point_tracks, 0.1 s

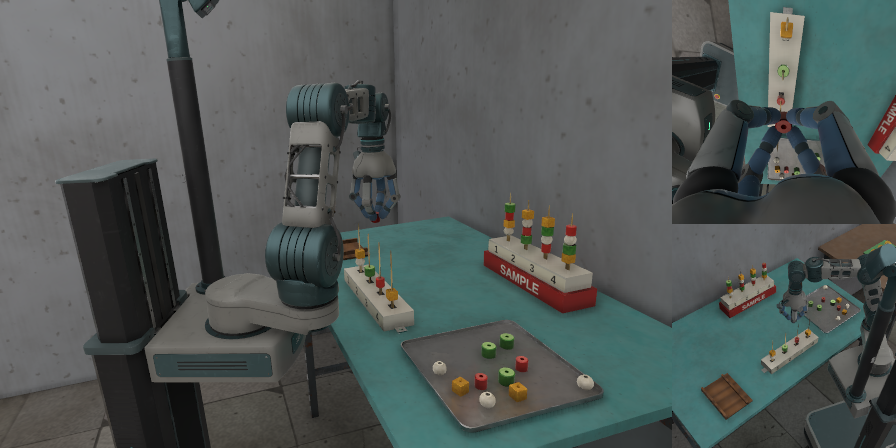R 101 -30 1170, 6 95 29, 91 6 -41, 19, tips 0 -19 156, 18 0 157, 0 18 156, -18 0 157. Base. Camera 574, -6 -95 -29
0: (372.4, 165.1, 1.135)
1: (367.3, 211.0, 1.178)
2: (381.5, 211.8, 1.162)
3: (0.000, -0.019, 0.156)
4: (0.018, 0.000, 0.157)
5: (0.000, 0.018, 0.156)
6: (-0.018, 0.000, 0.157)
base: (0.000, 0.000, 0.000)

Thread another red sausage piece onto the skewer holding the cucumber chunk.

0: (365.6, 163.1, 1.170)
1: (363.3, 207.8, 1.210)
2: (371.9, 208.3, 1.200)
3: (0.000, -0.016, 0.155)
4: (0.011, 0.000, 0.154)
5: (0.000, 0.013, 0.154)
6: (-0.011, 0.000, 0.153)
